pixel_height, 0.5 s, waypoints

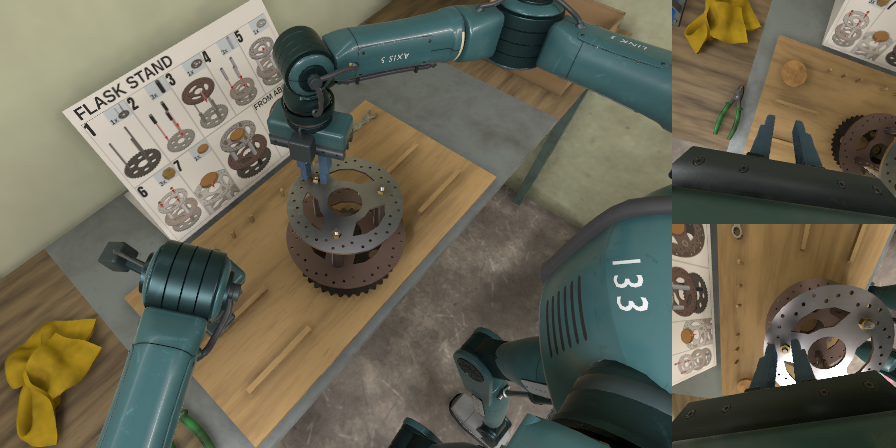R -50 529 426, -1 100 0, 95 1 -31, 21. L -196 519 192, -29 93 21, 61 1 79, 26. Base. Camera 724, -3 85 53, 100 3 0

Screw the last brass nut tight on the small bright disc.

R314172195501370500500 L197312205 B500500500
